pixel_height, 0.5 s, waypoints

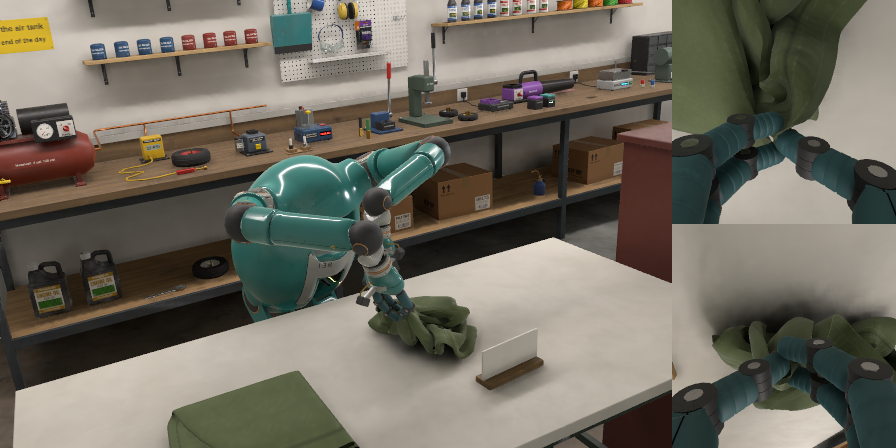R 88 652 1230, 28 91 31, -72 -2 70, 0, tips 0 -4 143, 12 4 144, -12 7 146. L 57 687 1411, -2 99 -12, -80 -9 -59, 0, tips 0 3 140, 12 -9 145, -12 -6 144. Base. Camera 781, -3 33 94, 100 8 0

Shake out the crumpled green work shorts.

R383287189490511493500t500508496i500494497m500491496 L386263164487538494500t500483489i500519490m500516492
